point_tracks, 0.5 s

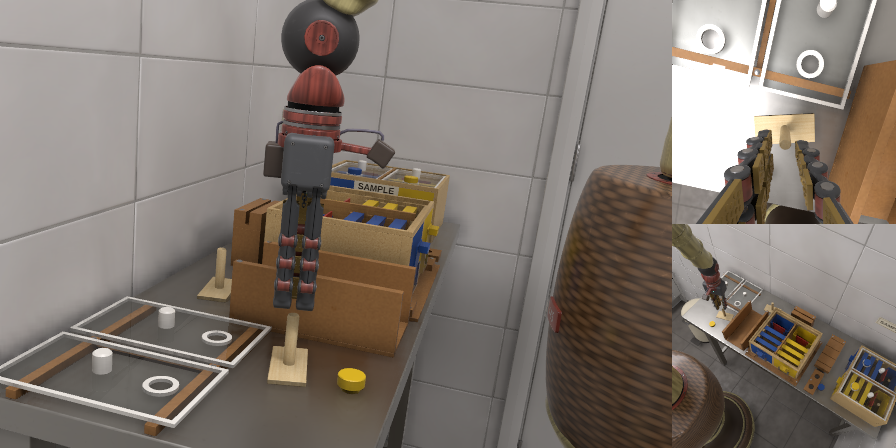R -47 72 750, -11 96 24, -2 -24 97, 24. Base. Camera 349, 11 -97 -24
0: (304.7, 184.1, 0.721)
1: (293.6, 292.2, 0.729)
2: (295.3, 279.5, 0.771)
base: (0.000, 0.000, 0.000)

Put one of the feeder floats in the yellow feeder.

0: (302.9, 196.3, 0.724)
1: (292.0, 303.9, 0.732)
2: (293.6, 290.6, 0.774)
